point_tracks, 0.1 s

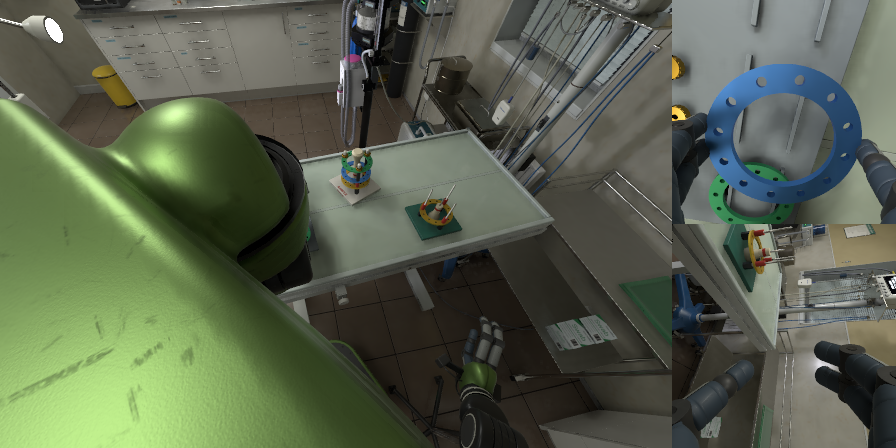R 341 251 571, 46 -64 62, 8 -67 -74, 49, tips 0 -34 145, 12 33 146, -12 33 146. L -178 -109 937, 0 55 84, 92 -32 21, 117, tips 0 68 146, 12 -66 147, -12 -66 147. Base. Head 52 57. Camera 812, 0 -55 -84
0: (474.7, 382.7, 0.496)
1: (472.4, 334.3, 0.596)
2: (487.9, 324.2, 0.545)
3: (0.000, -0.034, 0.145)
4: (0.012, 0.033, 0.146)
5: (-0.012, 0.033, 0.146)
10: (283.7, 172.4, 0.837)
11: (305.9, 189.5, 0.952)
12: (271.8, 200.1, 0.923)
13: (0.000, 0.068, 0.146)
14: (0.012, -0.066, 0.147)
15: (-0.012, -0.066, 0.147)
base: (0.000, 0.000, 0.000)
head: (0.907, 0.987)

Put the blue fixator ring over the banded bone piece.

0: (474.8, 382.7, 0.496)
1: (472.4, 334.3, 0.596)
2: (488.0, 324.3, 0.545)
10: (298.0, 166.0, 0.805)
11: (317.5, 185.1, 0.918)
12: (286.3, 194.8, 0.892)
13: (0.000, 0.043, 0.149)
14: (0.012, -0.045, 0.150)
15: (-0.012, -0.046, 0.150)
